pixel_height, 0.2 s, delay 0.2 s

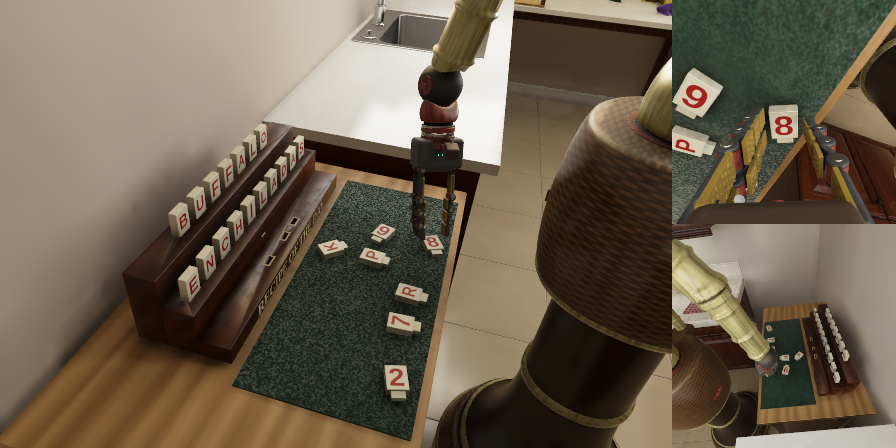R 227 600 810, 5 94 -33, 99 0 16, 42. Camera 645, 3 60 80, 100 -5 0

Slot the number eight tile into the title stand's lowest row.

R431231032500500500483
